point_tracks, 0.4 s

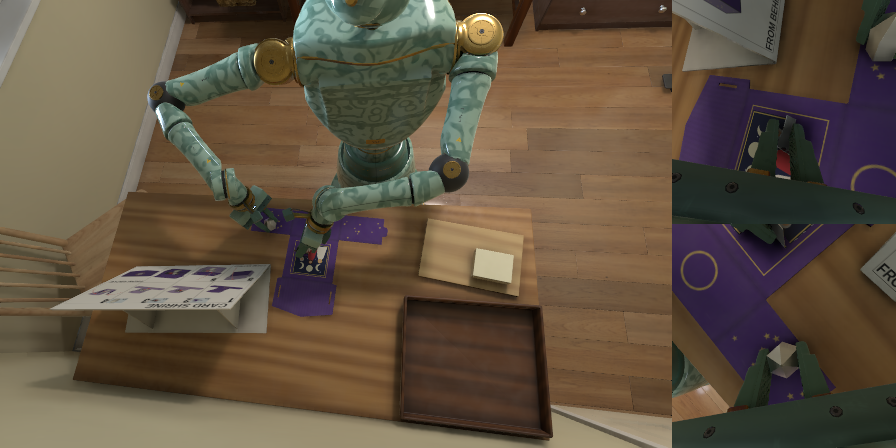R -199 -1 1058, 39 47 79, -57 80 -20, 27. L -101 76 1013, -42 61 67, 14 -68 72, 13. Base. Camera 996, -12 -32 -94
0: (244.6, 201.7, 0.964)
1: (273.2, 216.3, 1.063)
2: (263.6, 229.0, 1.054)
10: (316.0, 224.0, 0.933)
11: (300.9, 245.4, 1.025)
12: (298.4, 254.0, 1.002)
base: (0.000, 0.000, 0.000)

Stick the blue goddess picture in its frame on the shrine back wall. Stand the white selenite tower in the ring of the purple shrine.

0: (244.4, 201.6, 0.964)
1: (272.8, 216.6, 1.063)
2: (263.8, 228.6, 1.054)
10: (314.5, 220.5, 0.912)
11: (299.1, 243.0, 1.003)
12: (296.7, 250.9, 0.981)
